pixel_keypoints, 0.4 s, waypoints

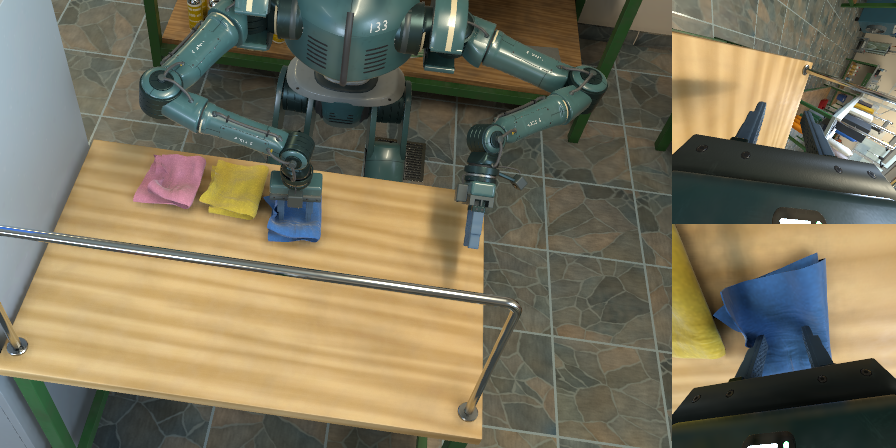R -93 -22 1766, -7 61 79, 100 6 4, 49. L 274 36 1583, -13 99 5, -2 5 -100, 49. Base. Camera 2210, 7 -61 -79

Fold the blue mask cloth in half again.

R460433501 B500500500
